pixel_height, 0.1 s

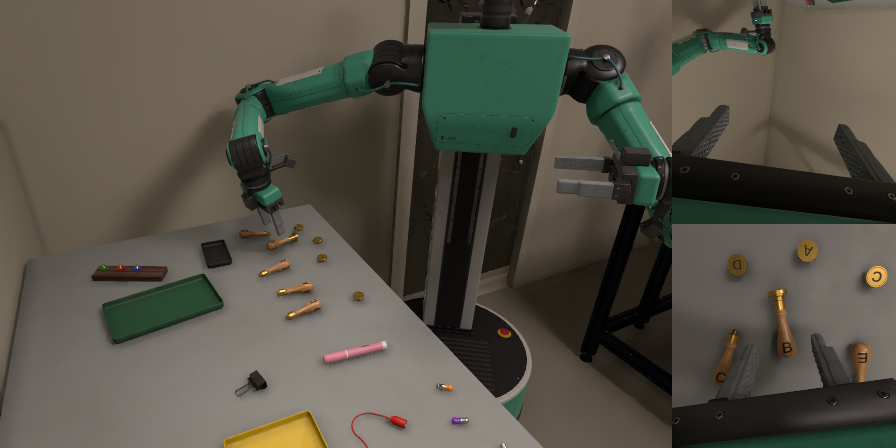R -155 573 1064, 21 96 16, 62 0 -78, 55. L 367 297 727, -94 7 35, -35 -4 -94, 110. Camera 642, 0 47 88, 100 0 0

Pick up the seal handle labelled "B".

R272225067500500500485 L563173345500500500500
